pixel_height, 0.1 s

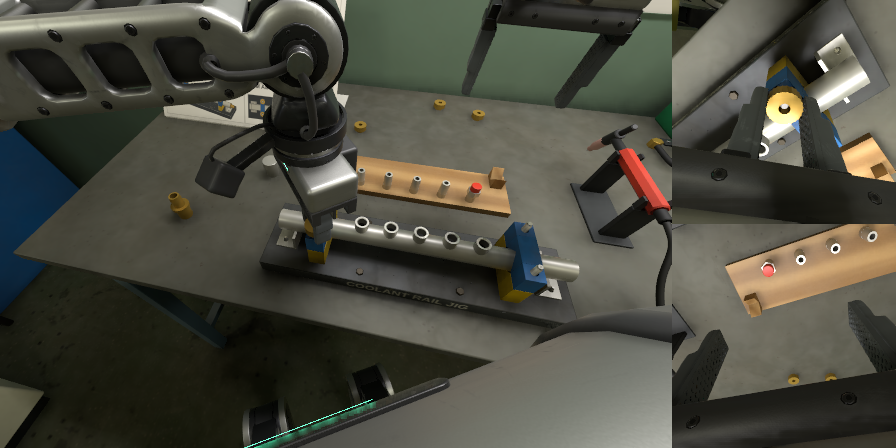R 220 171 333, 3 99 10, -96 0 29, 99. L -25 280 208, 0 100 0, -44 0 90, 27. Base. Head -17 54. Camera 388, 0 80 59, 100 0 0

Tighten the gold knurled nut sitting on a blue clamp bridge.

L315222108500500500515 B500500500 E500500
